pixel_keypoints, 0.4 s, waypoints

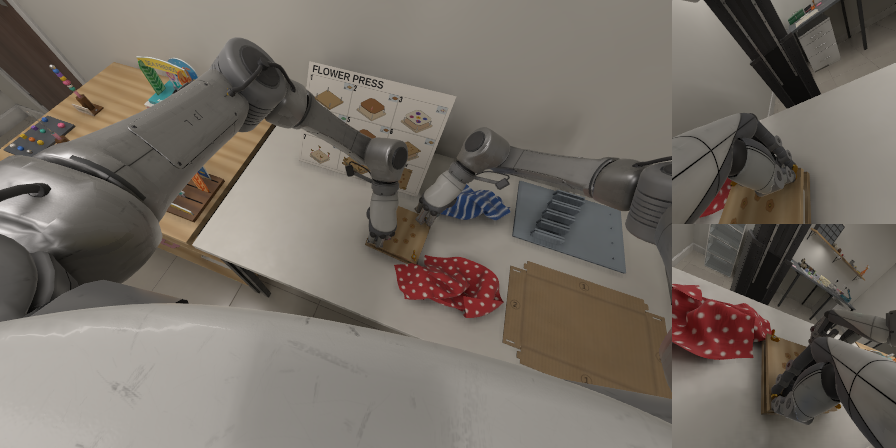R 270 -14 781, 0 47 88, -81 51 -28, 4, tips 17 40 135, 26 57 136, 7 64 136, -11 44 71. L 103 35 754, 0 46 89, -1 -89 46, 0, tips 18 -46 134, 25 -57 136, 6 -52 132, -11 -46 60. Base. Camera 734, 0 -47 -88

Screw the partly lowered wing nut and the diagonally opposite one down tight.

R606457499594492496589491505t504530486i497485493m498482491r500500497 L542487502536514501536523501t503472486i496516493m500508495r500500500 B500500500
